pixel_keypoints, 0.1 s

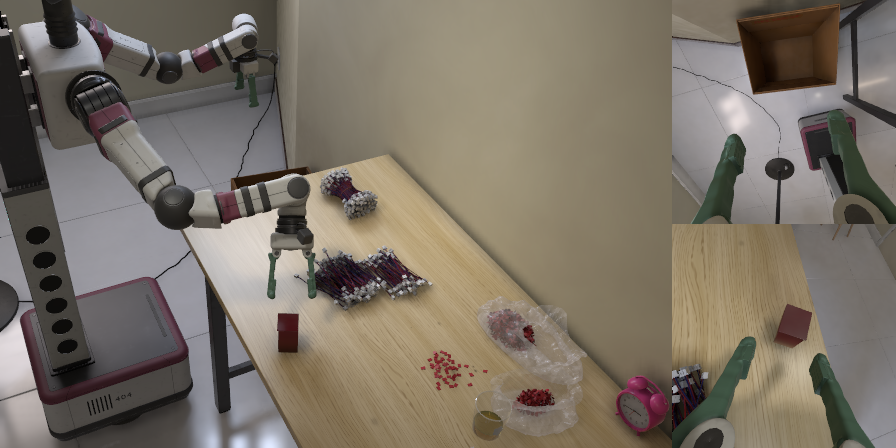R -92 140 1507, 0 100 -2, -99 0 -13, 68. L -268 -388 2176, -6 77 63, 46 58 -67, 100. Camera 1153, 6 -77 -63

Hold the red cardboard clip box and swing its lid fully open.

R455517501473604498434602502 L409251500
